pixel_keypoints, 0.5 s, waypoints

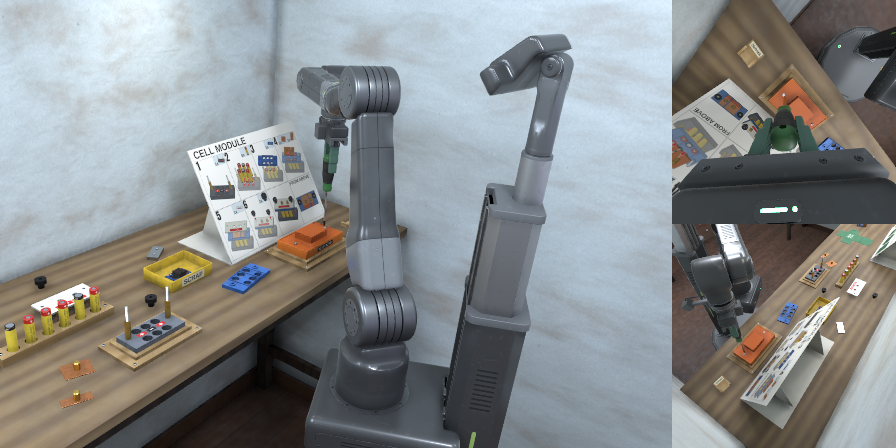R -16 -153 1654, -8 91 41, 30 42 -86, 31. Base. Camera 1587, 8 -91 -41

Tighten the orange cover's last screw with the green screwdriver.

R497352502491413500494421504
